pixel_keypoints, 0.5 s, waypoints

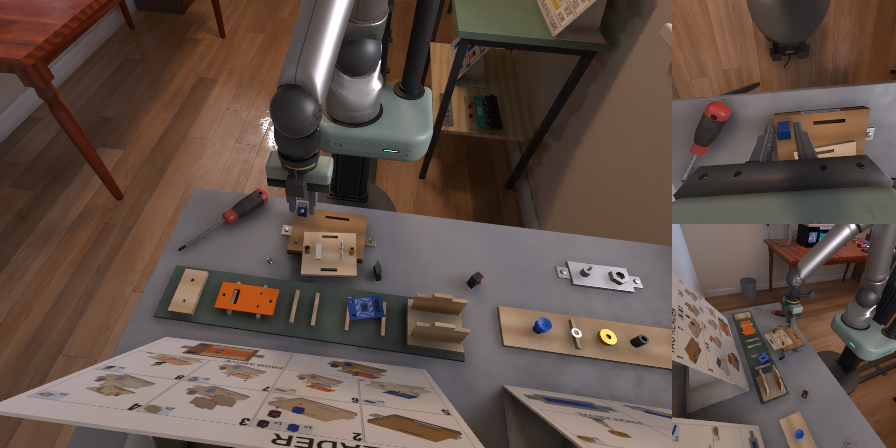R -66 -35 717, -3 59 81, 99 13 -5, 28. Camera 1359, 3 -59 -80

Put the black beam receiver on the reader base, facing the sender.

R465389460456458465481461465
